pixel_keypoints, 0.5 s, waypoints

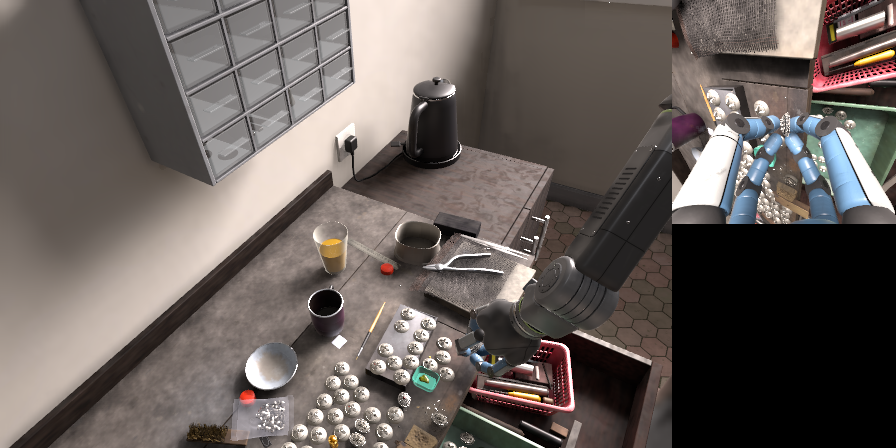R 240 219 771, -26 52 81, 13 85 -51, 14, tips 0 -17 146, 15 1 146, 0 13 145, -14 0 145. Camera 1515, -10 -74 -66

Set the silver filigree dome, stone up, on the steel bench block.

R673640487630664487635689490t500502499i498499499m500499500r501500500
